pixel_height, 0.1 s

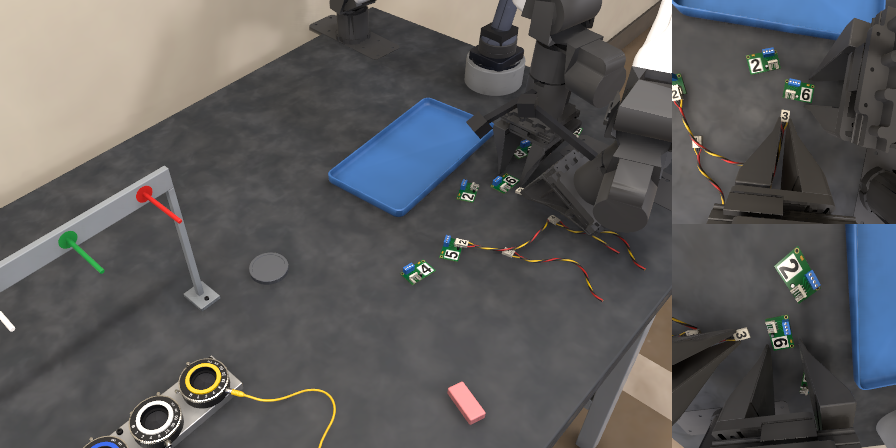R 228 639 763, -5 100 -3, -70 -2 72, 35. L 240 625 706, -35 86 36, 71 0 70, 9. Camera 652, -3 69 72, 100 5 0

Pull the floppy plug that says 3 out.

R510167018501500501500 L529189027500500500491
